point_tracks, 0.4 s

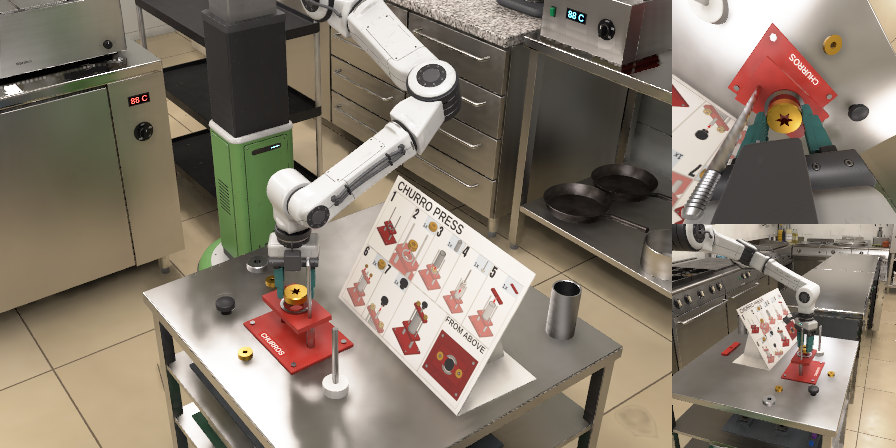R -80 132 1693, 1 85 53, -100 -1 3, 49. Base. Camera 1949, -1 -85 -53
0: (292.6, 238.7, 1.629)
1: (312.3, 289.4, 1.692)
2: (277.4, 289.0, 1.694)
base: (0.000, 0.000, 0.000)

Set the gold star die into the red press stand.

0: (292.8, 239.7, 1.631)
1: (309.9, 290.4, 1.694)
2: (280.0, 290.0, 1.696)
